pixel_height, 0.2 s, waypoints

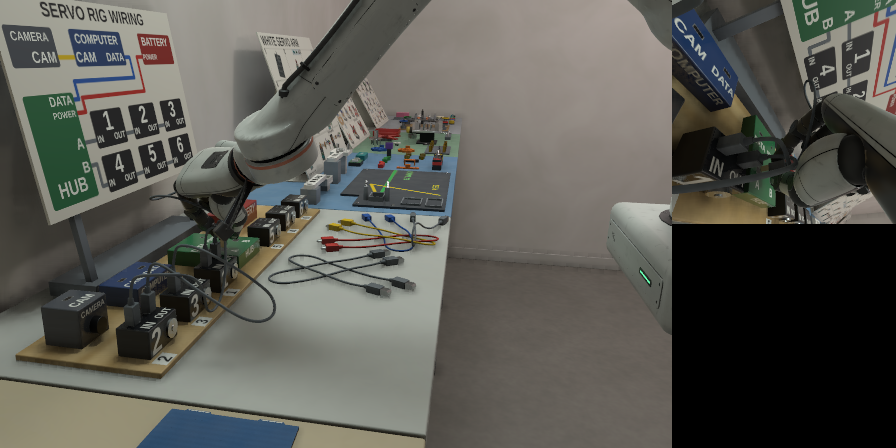R -178 274 917, 8 76 65, -87 -27 42, 0, tips 20 57 176, 31 82 177, 8 53 98, -14 52 85, -30 52 79. Base. Camera 344, 0 28 96, 100 -1 0

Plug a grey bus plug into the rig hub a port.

R226229067502506506500t504513496i499488496m500500500r500499501l501500500 B500500500
